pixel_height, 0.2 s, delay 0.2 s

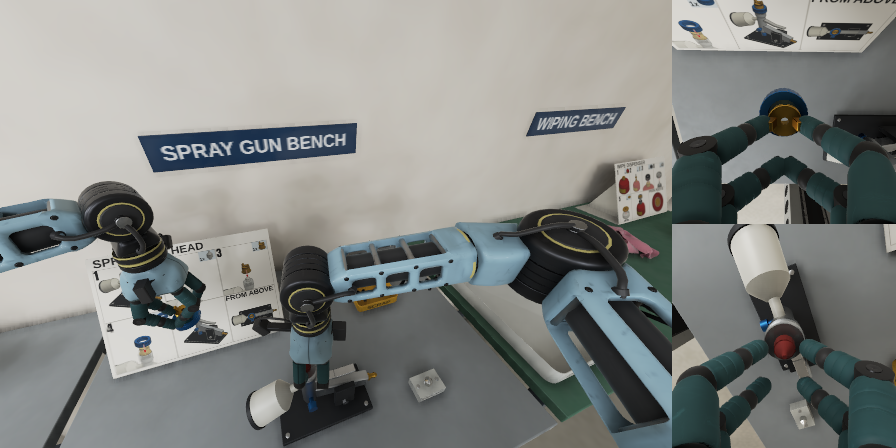R -37 445 215, 0 100 1, 3 -1 100, 24, tips 18 -20 131, 19 20 131, -19 19 131, -19 -19 131. L -290 373 266, 0 100 0, 95 0 32, 18, tips 19 18 130, 19 -17 130, -19 -4 125, -19 5 125. Base. Camera 633, 0 54 84, 100 0 0

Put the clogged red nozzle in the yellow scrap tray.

R309373187500610501499t500501500i500500501m500501501r500499500 L177314261500500500485t500468481i500544467m500530477r500470476 B500500500
